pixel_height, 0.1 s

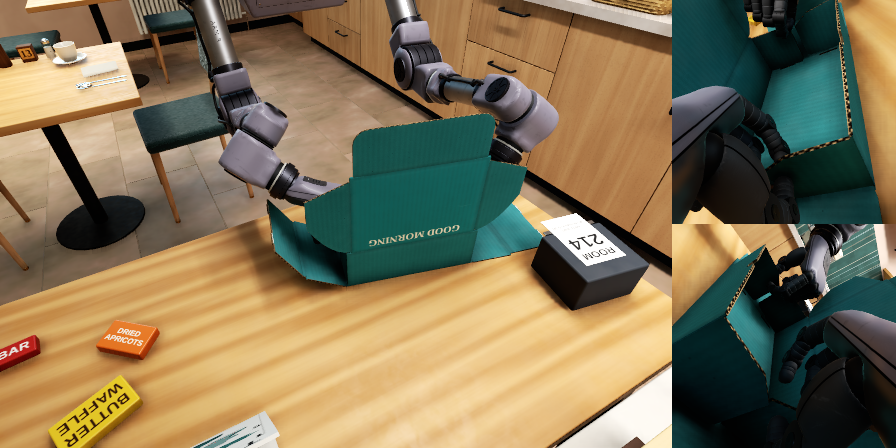R -5 504 542, 31 88 -37, 95 -28 14, 18, tips 15 22 108, 23 65 110, 5 45 72, -11 40 67, -27 38 59. L 213 527 617, -11 99 4, 78 6 62, 0, tips 15 -36 109, 21 -49 108, 5 -45 62, -12 -43 55, -28 -39 50. Base. Camera 567, -3 66 75, 100 4 0

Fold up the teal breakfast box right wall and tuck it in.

R333218096502499499499t500501500i501502500m500498503r500500499l500500500 L450219028504500502500t503483490i499512491m500500501r500500500l500499501 B500500500
